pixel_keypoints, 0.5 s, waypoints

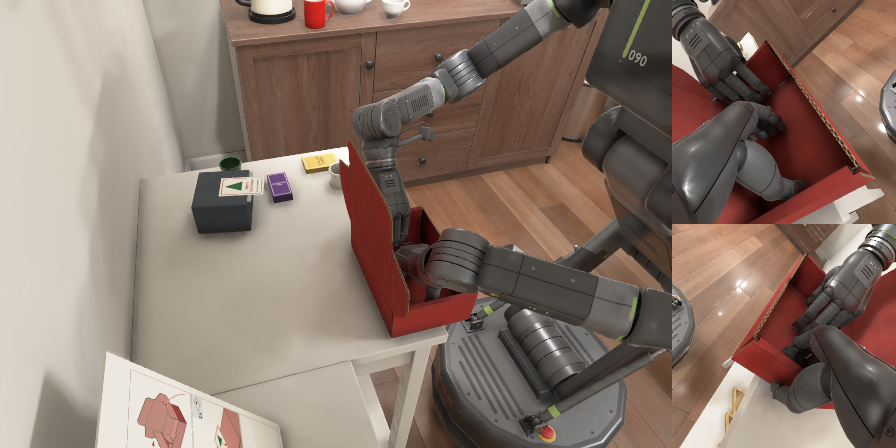R 108 17 923, -6 72 69, 28 68 -68, 21, tips 16 33 123, 21 70 126, 4 69 125, -13 68 121, -27 66 109. L 145 122 821, -6 74 67, 23 66 -71, 73, tips 16 -4 124, 20 -90 125, 4 -92 125, -13 -93 122, -27 -91 109. Base. Camera 1444, 0 -73 -68

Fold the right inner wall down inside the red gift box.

R560439500549503492553513508t502523492i499483496m500488497r500496499l500497500 L592536509590639505571577510t499501500i501499500m500500500r500500500l499497499 B500500500
